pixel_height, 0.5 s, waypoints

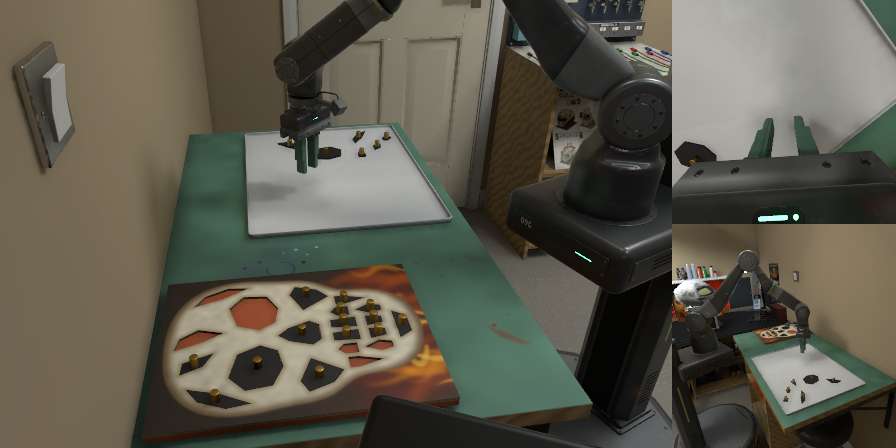R -63 502 1096, 0 100 -1, -58 -1 -82, 26. Base. Camera 571, 0 51 86, 100 0 0

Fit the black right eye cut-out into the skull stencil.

R321140051501515500500 B500500500
